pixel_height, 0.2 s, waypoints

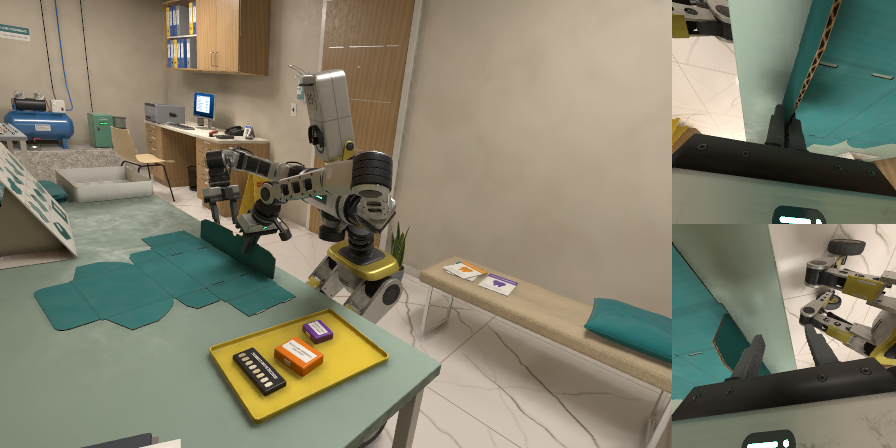R -328 421 1183, 22 96 -20, 67 0 74, 56. L -214 421 981, -39 88 27, -67 -7 -74, 3. Base. Camera 476, 3 31 95, 100 -10 0

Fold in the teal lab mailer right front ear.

R230222055500511500500 L245249054502511498497 B500500500
